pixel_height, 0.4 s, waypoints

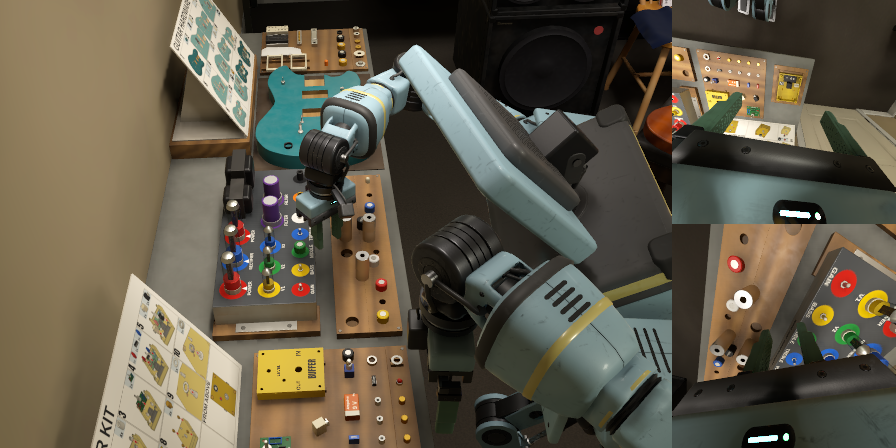R -37 970 1033, 0 100 0, -77 0 -64, 36. L 112 721 511, 0 100 0, -5 0 -100, 110. Base. Camera 1081, -1 67 74, 100 2 0

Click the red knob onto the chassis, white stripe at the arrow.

R381260077500457499500 L440380360 B500500500
